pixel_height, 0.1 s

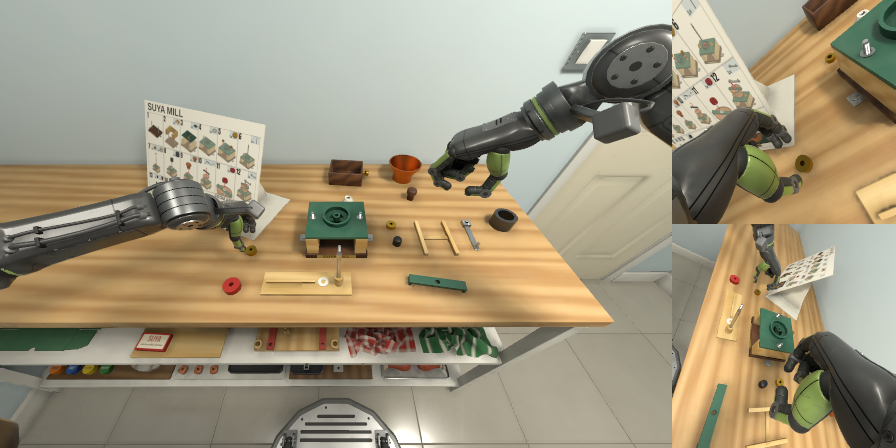R 210 257 326, -1 100 0, -90 -1 43, 10, tips 17 29 106, 17 65 108, 7 44 74, -10 40 66, -21 39 59. L -222 435 377, -1 100 -1, 0 -1 -100, 44, tips 15 -17 124, 24 -76 125, 6 -77 125, -10 -40 66, -21 -39 60. Base. Head 0 46. Camera 500, 0 72 70, 100 0 0

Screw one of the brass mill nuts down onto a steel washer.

R455192243500500500501t500500500i500500500m500500500r500500500l500500500 L245239055500500500499t500500500i501501500m500500500r500500500l500500500 B500500500 E500500
